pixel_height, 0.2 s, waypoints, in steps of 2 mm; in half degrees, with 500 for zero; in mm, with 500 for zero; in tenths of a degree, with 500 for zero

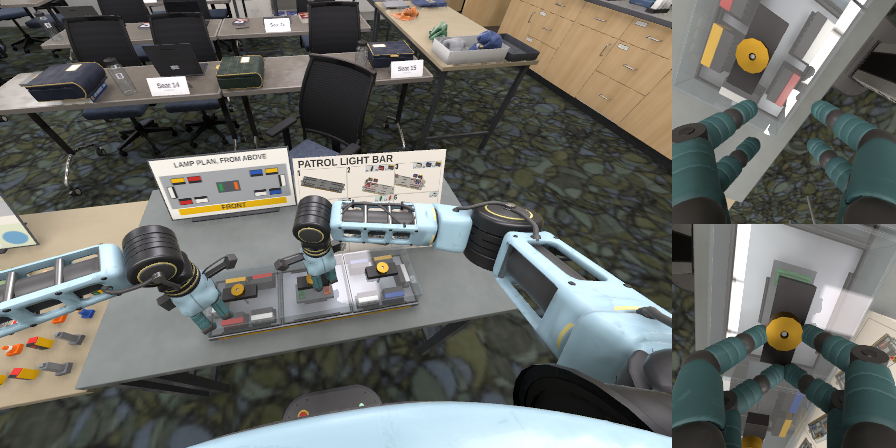R -40 568 275, 0 100 0, -42 0 91, 22, tips 19 -19 131, 19 20 131, -19 6 127, -19 -6 127. L -259 531 179, 0 100 0, 65 -1 -76, 43, tips 19 30 131, 19 -30 131, -19 -30 131, -19 29 131. Base. Camera 1531, 0 79 61, 100 0 0

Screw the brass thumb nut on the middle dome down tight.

R319274482500511500486t500515494i500478491m500493497r500507497 L213307500500500500501t500500500i500499499m500500500r500500500 B500500500
